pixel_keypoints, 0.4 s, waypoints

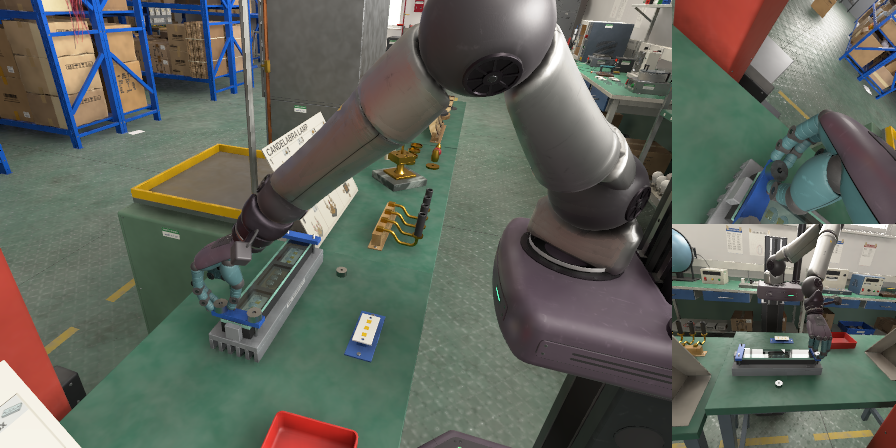R -199 133 687, -4 87 49, -98 -13 14, 20, tips 15 28 125, 24 62 126, 6 63 126, -10 40 66, -22 39 59. Base. Camera 1376, 4 -87 -49

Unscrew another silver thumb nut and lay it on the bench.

R377526500391611510378617489t502518495i498491496m500493496r500500497l501500497 B500500500
